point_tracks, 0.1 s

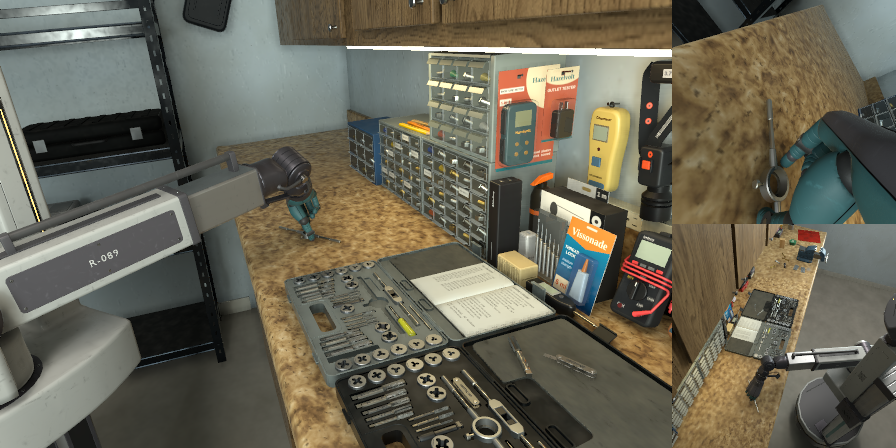R -70 17 1189, 34 84 42, -26 -34 90, 26, tips 15 16 122, 15 78 123, 6 36 87, -9 32 78, -19 33 70. Camera 470, -9 -92 -37
0: (288.5, 187.6, 1.139)
1: (308.6, 233.3, 1.169)
2: (304.9, 226.7, 1.210)
3: (0.015, 0.016, 0.122)
4: (0.015, 0.078, 0.123)
5: (0.006, 0.036, 0.087)
6: (-0.009, 0.032, 0.078)
7: (-0.019, 0.033, 0.070)

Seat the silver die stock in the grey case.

0: (288.5, 187.6, 1.139)
1: (308.2, 232.5, 1.173)
2: (305.2, 227.3, 1.205)
3: (0.015, 0.024, 0.122)
4: (0.015, 0.070, 0.123)
7: (-0.018, 0.033, 0.071)
